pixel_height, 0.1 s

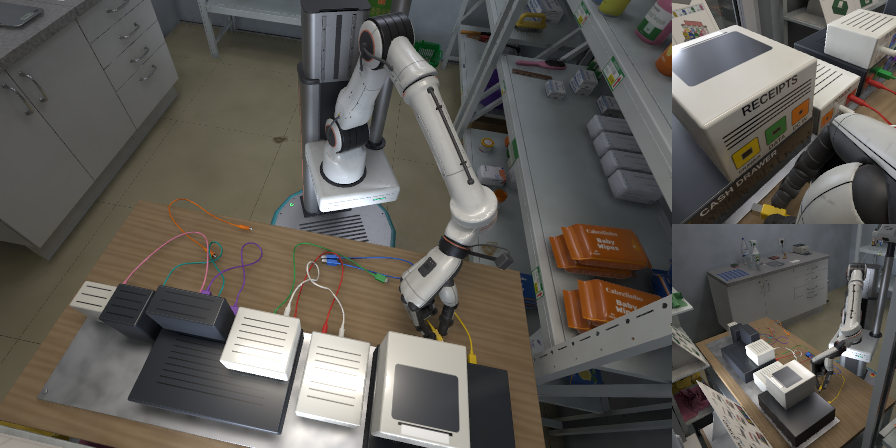R 270 748 227, 32 83 -46, -93 20 -31, 0, tips 22 53 176, 24 80 178, 9 64 90, -14 60 80, -31 59 72. Base. Camera 810, 5 82 57, 100 -5 0

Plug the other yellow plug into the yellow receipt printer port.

R435327069503505483500t502516495i502484494m500500500r500502499l501500500 B500500500
